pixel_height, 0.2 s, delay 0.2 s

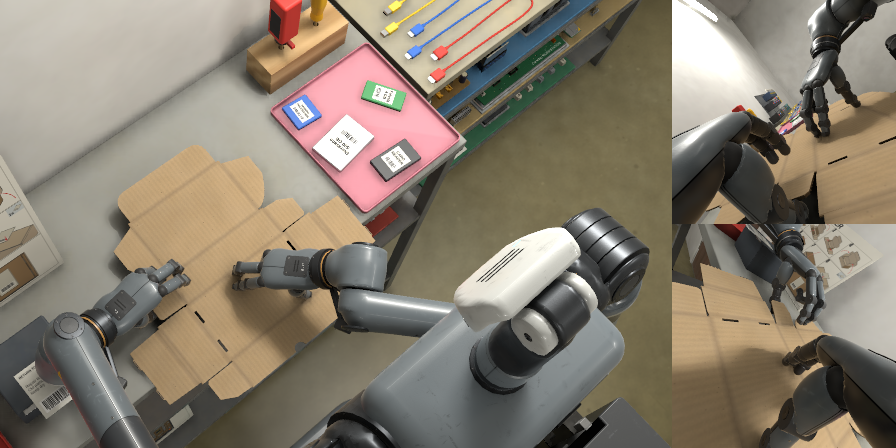R 59 1527 527, -14 98 14, -98 -16 13, 96, tips 17 -13 120, 29 106 123, 6 107 124, -13 40 67. L -115 1506 499, 38 82 42, -53 57 -63, 57, tips 17 -10 123, 27 -83 125, 6 -83 124, -13 -40 67. Camera 1544, 10 92 39, 99 -11 0

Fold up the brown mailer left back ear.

R271285010484499484500t500497499i500500500m500500500r500500500 L175275062500485500499t500500500i500500500m500500500r500500500
